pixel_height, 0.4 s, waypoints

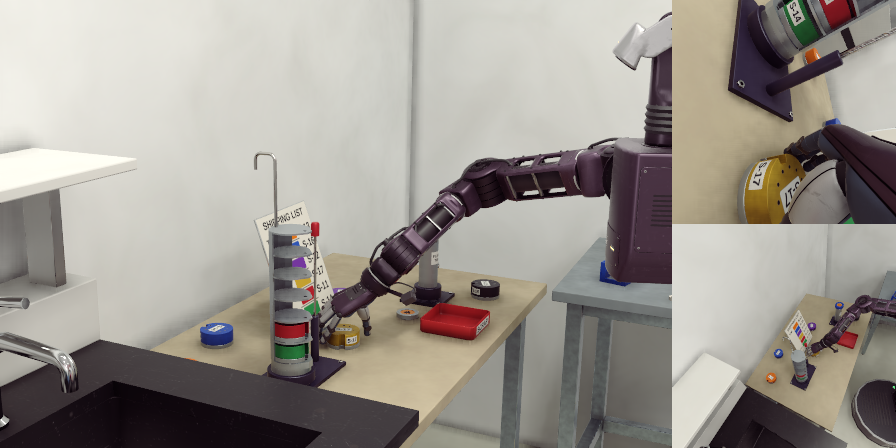R 19 656 1680, -13 94 32, -92 0 -38, 81, tips 13 -10 103, 18 89 104, 4 90 105, -11 90 102, -23 88 85. Base. Camera 678, 0 24 97, 100 0 0

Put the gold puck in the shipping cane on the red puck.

R344334021501500500484t500517501i500488501m500488500r500488500l501491505 B500500500
